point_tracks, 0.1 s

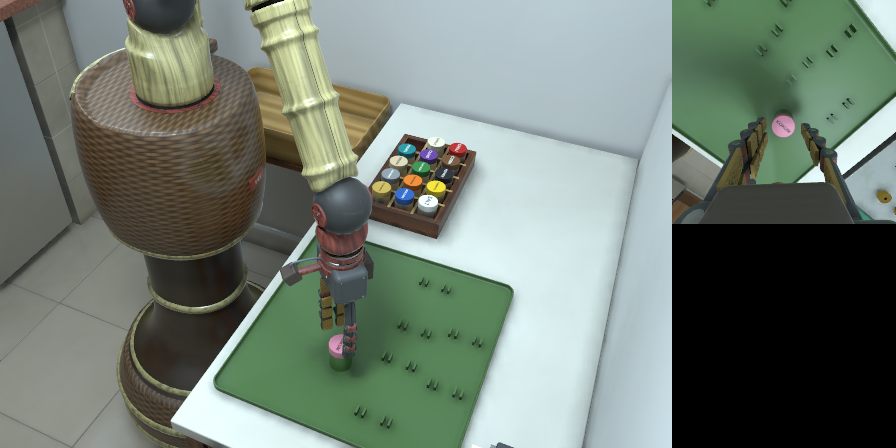R 9 181 1112, 0 75 67, 35 62 -70, 56. Camera 1702, 0 -75 -66
0: (340.7, 281.9, 1.032)
1: (332.3, 315.1, 1.138)
2: (348.4, 348.6, 1.086)

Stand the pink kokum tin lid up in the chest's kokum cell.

0: (340.5, 283.5, 1.035)
1: (332.2, 316.4, 1.141)
2: (348.2, 349.8, 1.089)
